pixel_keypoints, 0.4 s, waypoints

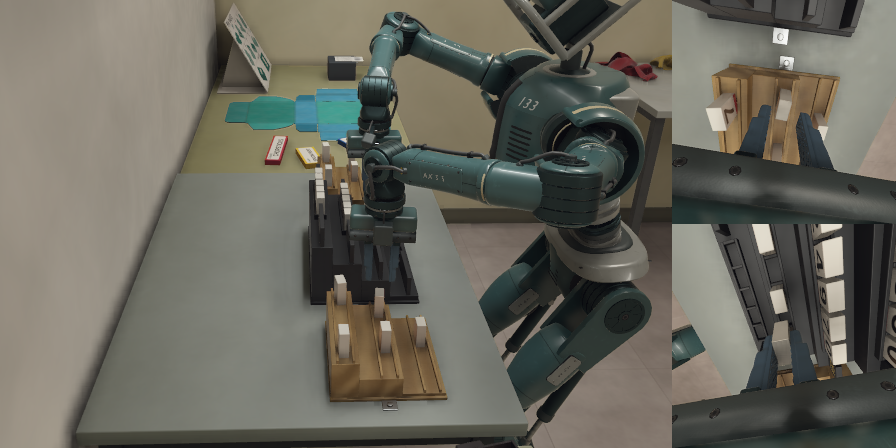R 77 -81 1533, -1 89 45, -100 1 -5, 15. L 78 85 1248, -2 89 45, 100 5 -5, 30. Base. Camera 758, 2 -89 -45

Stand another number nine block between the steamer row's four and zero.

R537366501539445501530444501 L547485497 B500500500
